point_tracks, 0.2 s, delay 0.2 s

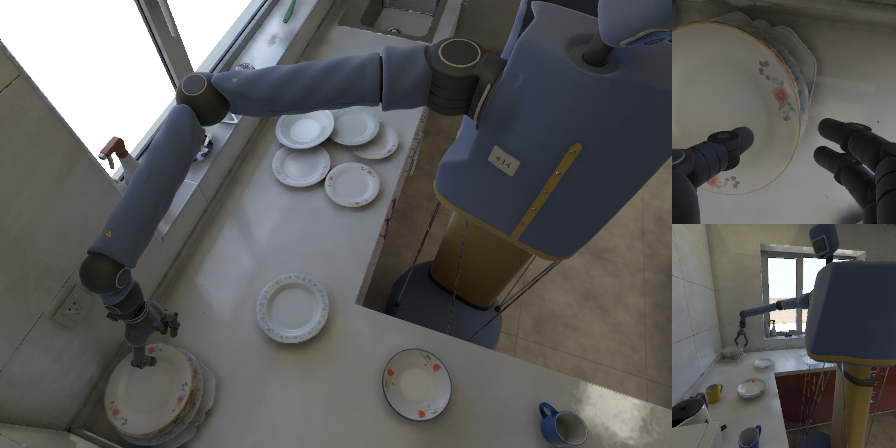R -469 324 1092, -2 64 77, 24 -74 62, 61, tips 0 -41 176, 15 42 177, -15 42 178. Base. Camera 1253, -2 -51 -86
0: (143.8, 324.2, 1.000)
1: (151.0, 358.8, 1.067)
2: (166.5, 330.7, 1.118)
3: (0.000, -0.041, 0.176)
4: (0.015, 0.042, 0.177)
5: (-0.015, 0.042, 0.178)
base: (0.000, 0.000, 0.000)

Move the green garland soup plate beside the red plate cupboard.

0: (143.3, 323.6, 0.999)
1: (150.8, 358.1, 1.066)
2: (165.7, 331.7, 1.114)
3: (0.000, -0.040, 0.176)
4: (0.015, 0.039, 0.178)
5: (-0.015, 0.039, 0.178)
base: (0.000, 0.000, -0.001)
